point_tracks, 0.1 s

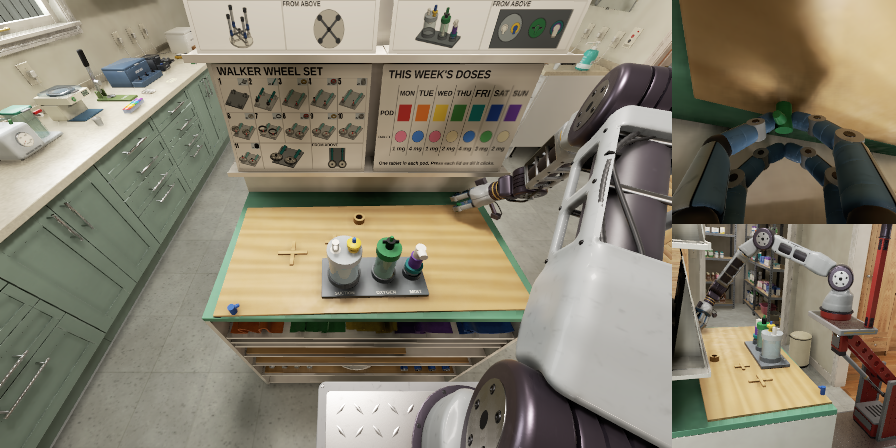R 449 -83 914, -34 13 93, -85 38 -36, 11, tips 18 -13 146, 18 14 145, -18 6 143, -18 -5 143. Base. Head 0 47. Camera 657, 0 -68 -73
0: (485.4, 192.9, 0.802)
1: (458.9, 199.3, 0.920)
2: (453.2, 202.2, 0.909)
3: (0.018, -0.013, 0.146)
4: (0.018, 0.014, 0.145)
5: (-0.018, 0.006, 0.143)
6: (-0.018, -0.005, 0.143)
base: (0.000, 0.000, 0.000)
head: (0.002, 0.822)

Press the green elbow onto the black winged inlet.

0: (492.6, 193.4, 0.779)
1: (463.8, 200.3, 0.895)
2: (460.0, 202.1, 0.888)
3: (0.018, 0.001, 0.139)
4: (0.018, -0.006, 0.136)
5: (-0.018, -0.007, 0.136)
6: (-0.018, 0.007, 0.136)
